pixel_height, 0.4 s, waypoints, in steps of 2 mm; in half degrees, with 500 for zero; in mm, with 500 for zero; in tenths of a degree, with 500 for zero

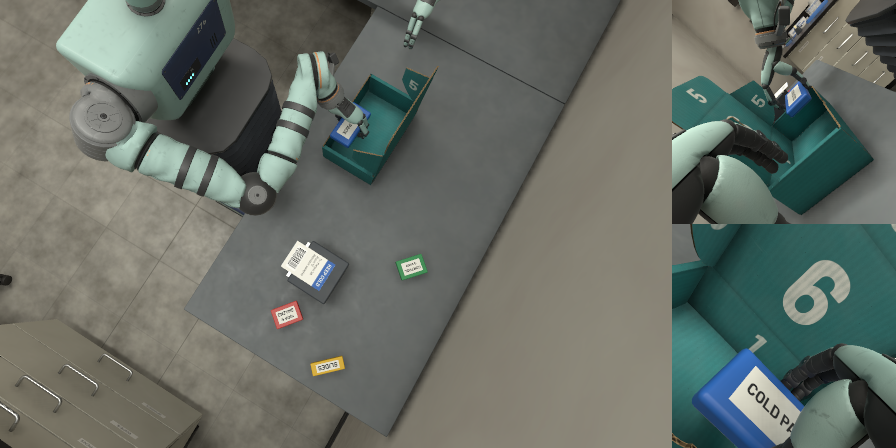R 34 975 416, -1 100 0, 84 1 -55, 53, tips 13 6 105, 18 71 105, 3 71 105. L 194 948 652, -13 95 -28, 38 31 87, 70, tips 13 2 104, 17 -80 105, 4 -81 105. Base. Camera 1888, 0 99 16, 100 0 0

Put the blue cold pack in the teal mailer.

R378106452501500499485t501520498i500486499m500493499 L412033470500500500499t500500500i500500500m500500500 B500500500
